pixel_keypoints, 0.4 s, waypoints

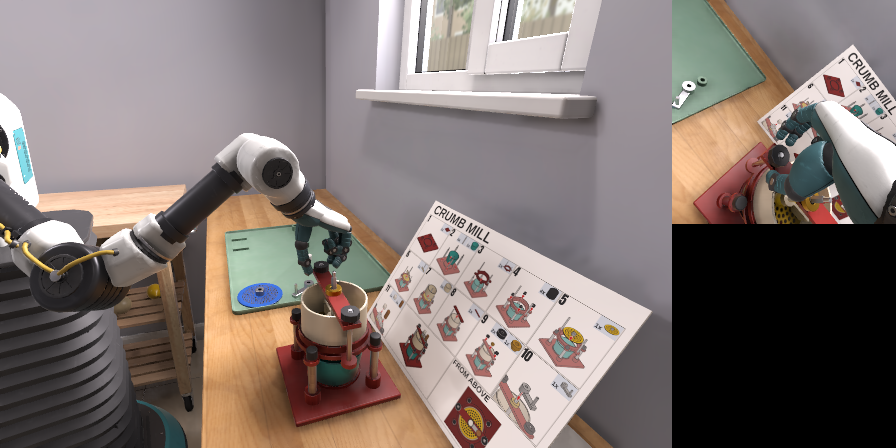R -27 72 653, -1 93 36, 77 -22 60, 41, tips 15 19 124, 24 75 125, 6 75 125, -10 40 66, -22 39 59. Base. Camera 490, 1 -93 -36

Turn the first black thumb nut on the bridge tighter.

R484464500476562511493553490t500511500i500489500m500488500r500500499l500500500 B500500500
